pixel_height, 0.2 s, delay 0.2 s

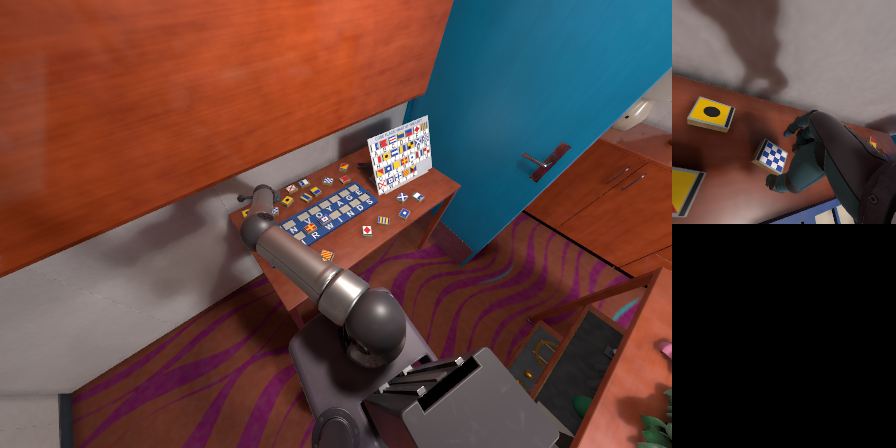R -320 852 730, 0 100 0, -17 0 99, 44, tips 15 6 124, 15 88 126, 7 43 74, -10 40 66, -21 39 60. Base. Camera 901, 0 81 59, 100 0 0

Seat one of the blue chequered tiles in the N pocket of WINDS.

R271207043500501500485t500511500i500489500m500500499r500500500l500500500 B500500500
